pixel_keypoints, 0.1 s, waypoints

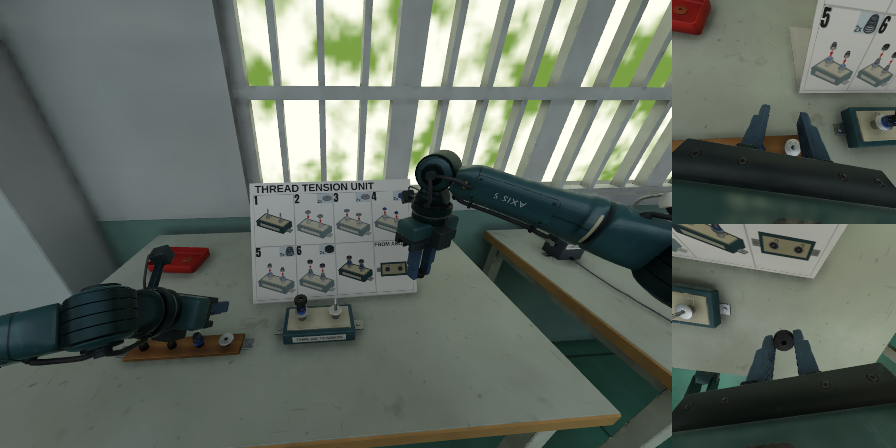R 173 96 489, 1 89 46, 89 -21 40, 24. L -249 164 473, 11 27 96, 99 7 -13, 36. Base. Camera 448, 0 -89 -46

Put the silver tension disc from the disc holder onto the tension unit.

R591490500574571504587563496 L334650461395639471369634470 B500500500
